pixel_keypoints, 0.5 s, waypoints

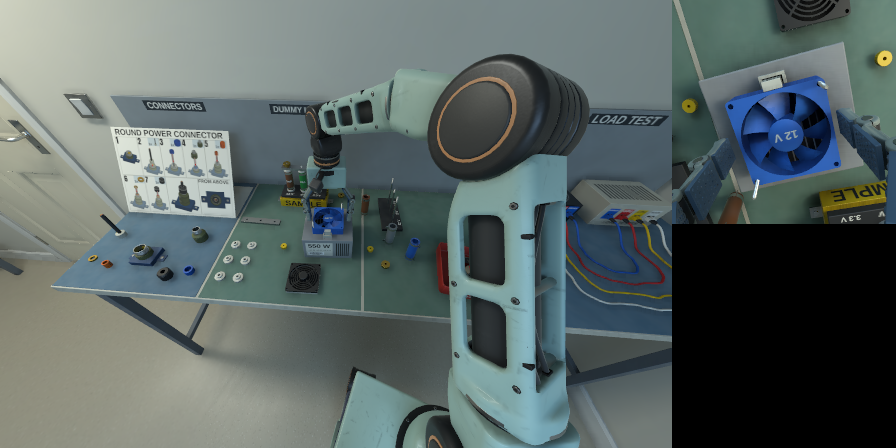R -21 -26 676, 0 70 72, -100 -1 1, 106. Camera 590, 0 -69 -72

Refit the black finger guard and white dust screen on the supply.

R484424380506459449465491371
